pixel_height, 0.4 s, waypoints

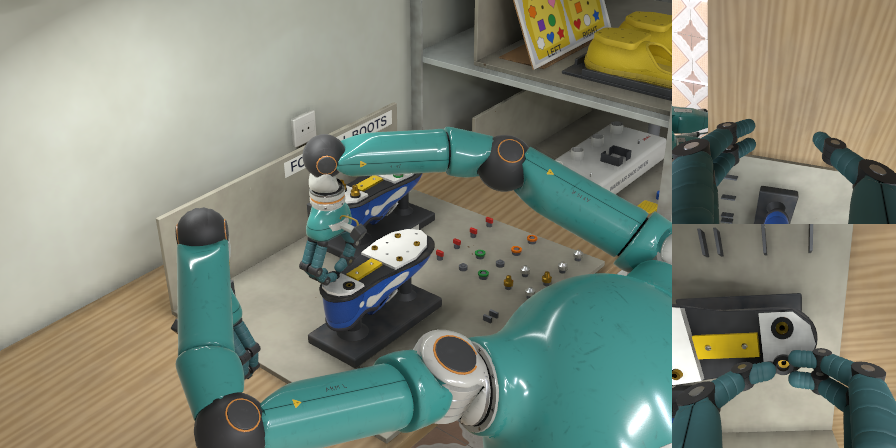R -53 918 1397, 1 100 0, -68 0 -73, 12, tips 0 -17 130, 12 13 131, -12 11 131. L -219 899 1138, 1 100 1, -82 0 58, 62, tips 0 40 145, 12 -39 146, -12 -39 147. Base. Camera 1076, -3 50 86, 100 5 0

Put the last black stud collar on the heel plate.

R332277154500500500488t500505497i500497498m500496498 L222364177500500500501t500500500i500500500m500500500 B500500500
